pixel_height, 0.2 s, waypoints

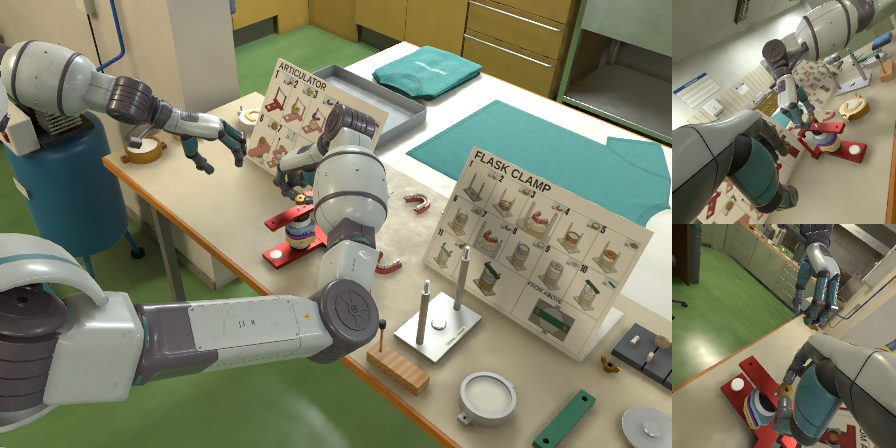R -81 907 1162, 1 100 1, -86 0 51, 9, tips 24 36 133, 27 76 135, 9 56 79. L -266 846 1227, 29 94 16, -95 31 -8, 52, tips 21 -22 153, 30 -94 155, 6 -94 155. Base. Camera 1051, 0 64 77, 100 0 0

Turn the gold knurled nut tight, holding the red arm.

R298202139499501501491t500502499i500496498m500500500 L220173204512522508499t500500500m500500500 B500499500
